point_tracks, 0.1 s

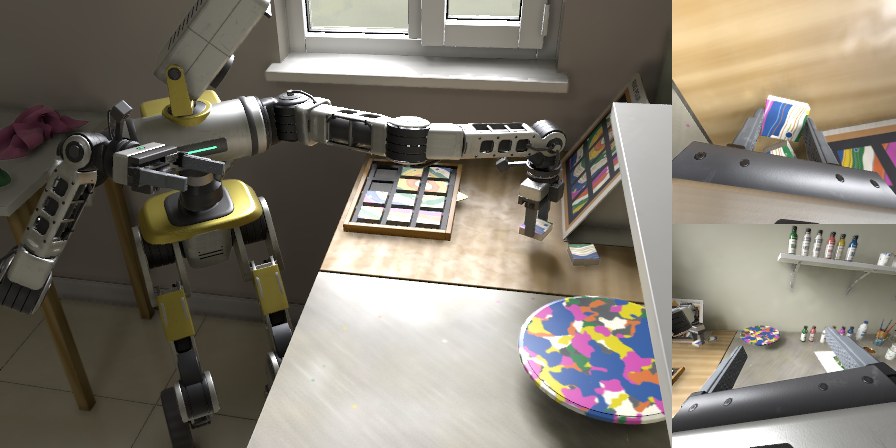R -214 -76 1109, 94 21 -27, -32 26 -91, 110. L 437 0 1545, 6 83 56, 63 -46 63, 53. Base. Camera 946, -6 -83 -56
0: (132.3, 160.3, 1.142)
1: (217.8, 166.4, 1.168)
2: (176.3, 182.8, 1.050)
10: (541.1, 175.5, 1.479)
11: (542.8, 215.4, 1.568)
12: (527.7, 231.0, 1.523)
base: (0.000, 0.000, 0.000)

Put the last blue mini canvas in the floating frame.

0: (132.2, 160.2, 1.142)
1: (217.7, 166.4, 1.168)
2: (176.3, 182.8, 1.050)
10: (524.5, 164.7, 1.499)
11: (528.1, 205.4, 1.586)
12: (510.4, 218.8, 1.547)
